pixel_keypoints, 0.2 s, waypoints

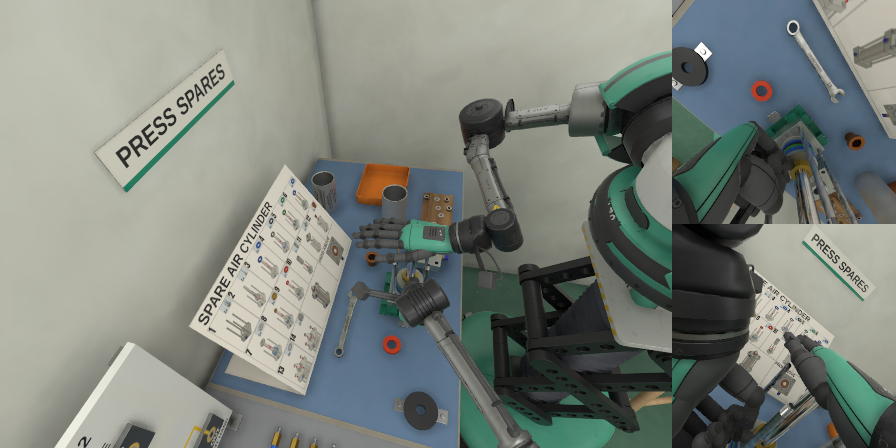R 129 86 685, -34 55 76, -90 -41 -11, 30, tips 55 104 74, 27 143 97, 4 153 101, -18 144 98, -40 123 85. L 171 137 707, 28 -39 87, 2 -91 -41, 0, tips 21 -44 80, 17 -49 125, 6 -44 75, -10 -40 66, -22 -39 60. Base. Camera 729, -10 -67 -74

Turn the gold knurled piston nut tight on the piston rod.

R591520513570569512547553510t500500500i500499500r500500500l500500500 L570640507570581509570592509t501499500i500500500m500500500r500500500l500500500 B500500500
